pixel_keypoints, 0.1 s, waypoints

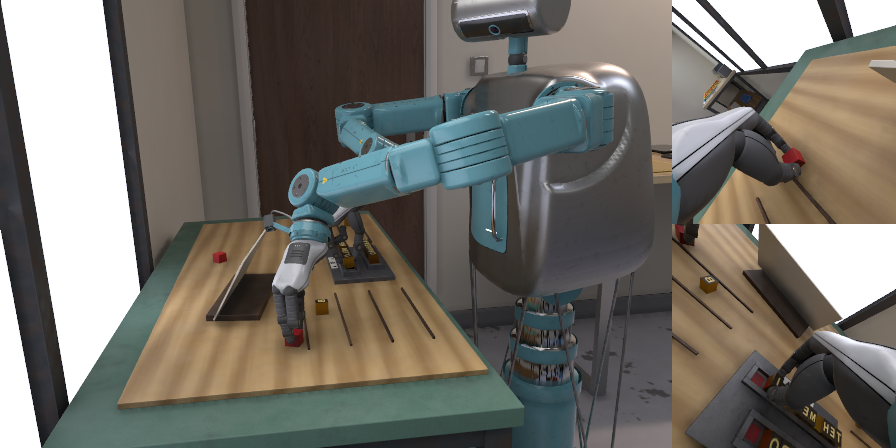R 22 65 1190, 17 95 25, -98 19 -5, 9, tips 16 29 124, 16 61 126, 6 45 63. L -65 165 884, 4 97 24, 24 -24 94, 10, tips 15 -29 125, 15 -63 126, 7 -44 74. Base. Camera 401, -4 -97 -24

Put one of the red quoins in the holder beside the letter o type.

R506465503515546502506548503t501513497i502488495m500499500 L453546500459653495455660505t500495498i501505498m500500499 B500500500
